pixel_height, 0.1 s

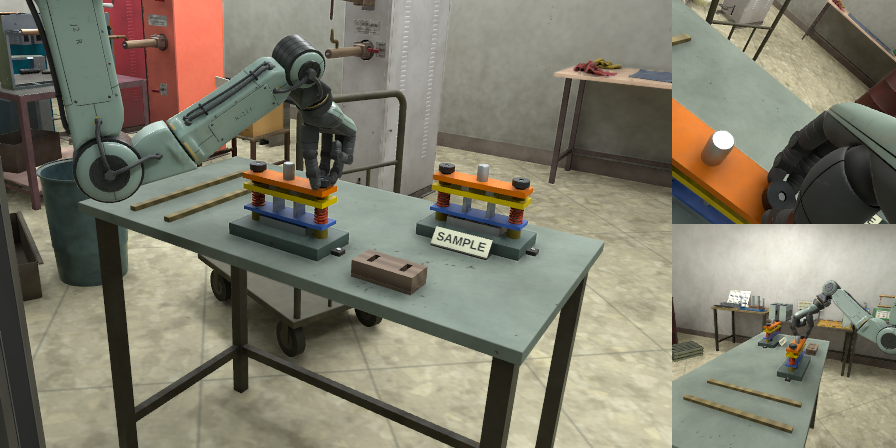R -13 358 1175, -1 100 0, 50 0 86, 23, tips 19 32 148, 32 74 150, 9 75 149, -13 50 71. Base. Camera 507, 1 36 93, 100 -4 0

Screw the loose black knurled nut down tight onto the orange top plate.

R321177149500535500485t505540484i496479492m498480491r500501497 B500500500
